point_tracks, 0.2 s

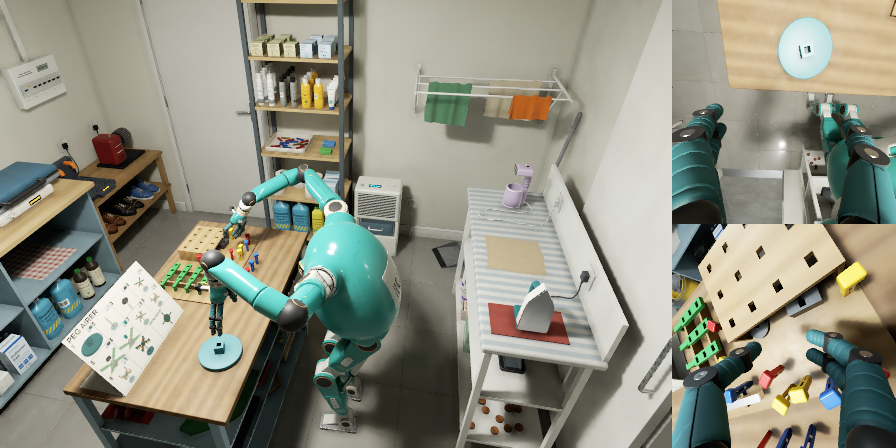R -530 58 2132, -50 75 43, 55 -10 83, 49, tips 0 -34 145, 12 32 147, -12 33 147. L -370 304 1431, 1 81 58, 20 -57 80, 126, tips 0 75 145, 12 -74 147, -12 -74 147. Base. Camera 2201, -2 -81 -58
0: (238.8, 216.3, 2.081)
1: (223.8, 235.4, 2.103)
2: (234.3, 233.7, 2.160)
3: (0.000, -0.034, 0.145)
4: (0.012, 0.032, 0.147)
5: (-0.012, 0.033, 0.147)
10: (218.6, 287.5, 1.361)
11: (233.3, 298.0, 1.489)
12: (215.5, 330.3, 1.373)
13: (0.000, 0.075, 0.145)
14: (0.012, -0.074, 0.147)
15: (-0.012, -0.074, 0.147)
base: (0.000, 0.000, 0.000)

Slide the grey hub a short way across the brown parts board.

0: (238.5, 217.1, 2.090)
1: (220.8, 233.2, 2.116)
2: (233.1, 234.4, 2.168)
3: (0.000, -0.035, 0.145)
4: (0.012, 0.034, 0.147)
5: (-0.012, 0.034, 0.147)
10: (218.6, 287.5, 1.361)
11: (233.3, 297.9, 1.489)
12: (215.5, 330.2, 1.372)
